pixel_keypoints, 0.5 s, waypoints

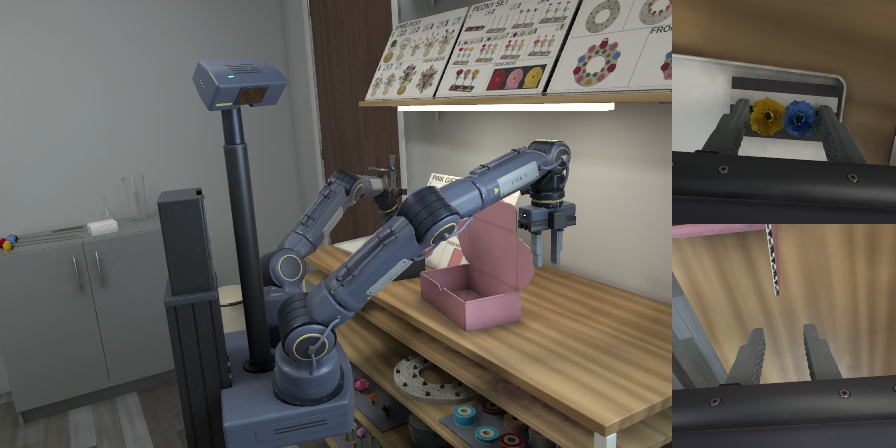R 456 76 1219, 8 97 23, 96 -14 26, 35. L 246 48 2076, 42 81 41, 53 15 -83, 61. Base. Camera 579, -8 -97 -24

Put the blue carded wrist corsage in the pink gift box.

R708470500 L544455463562500461553495461 B500500500
